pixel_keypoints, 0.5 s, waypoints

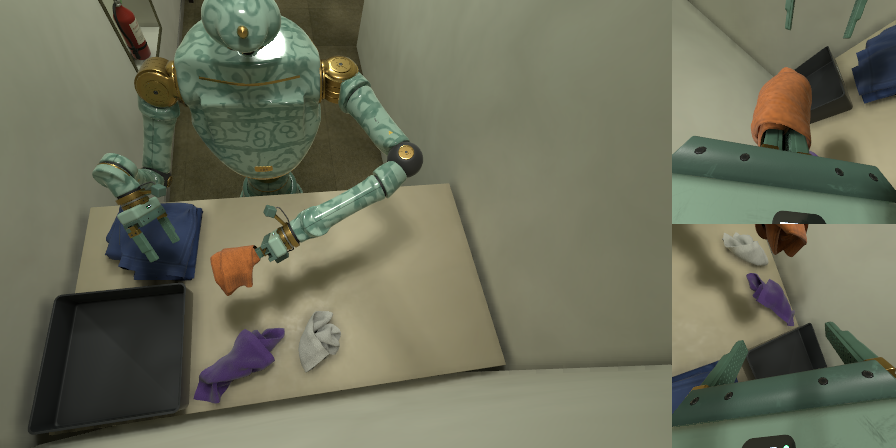R -443 58 862, 39 87 32, 1 34 -94, 107. L -240 99 855, -87 49 -2, -13 -19 97, 6. Base. Camera 1186, 10 -42 -90

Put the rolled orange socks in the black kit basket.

R323466527357522499335534490 L446522500406555495405557504 B500500500
